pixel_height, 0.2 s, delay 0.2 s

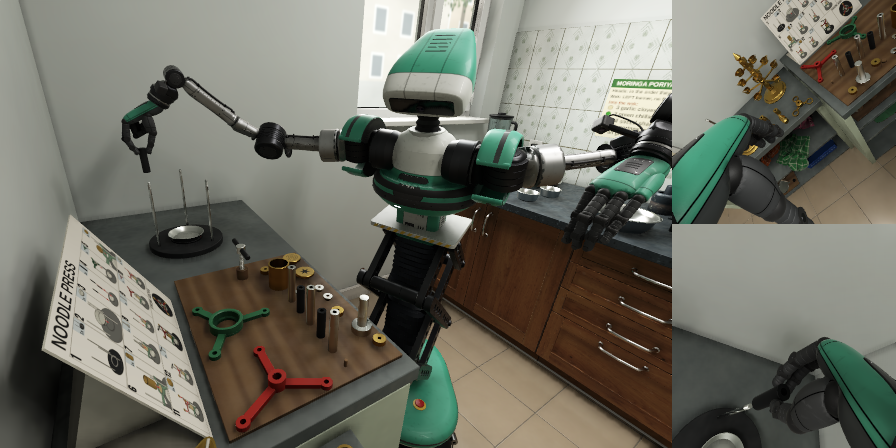R -540 208 963, 0 100 0, -96 0 -27, 12, tips 14 34 124, 23 61 125, 6 60 125, -10 43 56, -22 42 51. L 447 218 519, 0 100 -1, 90 1 43, 96, tips 15 12 123, 21 -106 124, 4 -106 125, -13 -107 122, -28 -104 102. Base. Camera 539, 2 39 92, 100 -5 0

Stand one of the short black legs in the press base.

R143158304499500500488t501510497i500494498m501496498r500500500l500500500 L591232321 B500500500
